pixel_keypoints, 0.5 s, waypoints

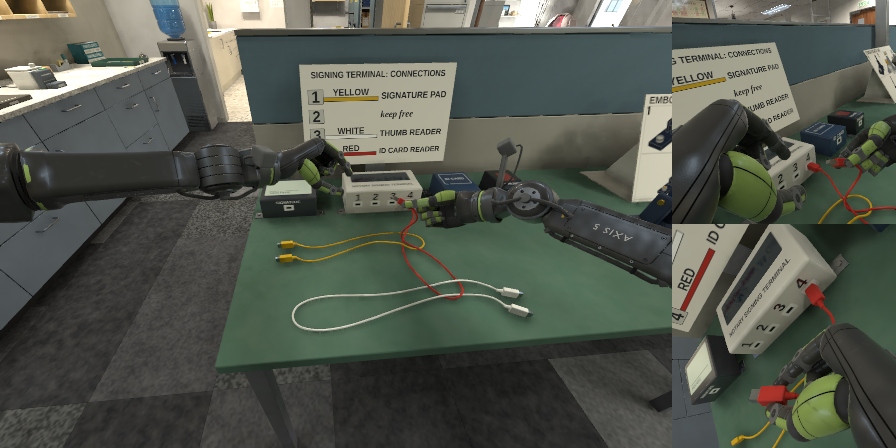R 159 -43 586, -98 4 20, 20 -1 98, 5, tips 14 32 125, 17 59 126, 7 45 63, -10 42 56, -22 41 51. L 12 -85 517, 73 46 51, -38 89 -26, 16, tips 15 -25 125, 15 -69 126, 6 -43 74, -10 -40 66, -21 -39 59. Base. Head 5 39. Camera 451, 0 -78 -63

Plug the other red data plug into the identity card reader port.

R664470443605472562608472541t502514496i502485495m500500500r500499500l501500500 L456377500t500500500i500500500m500500499r500500500l500500500 B500500500 E500500
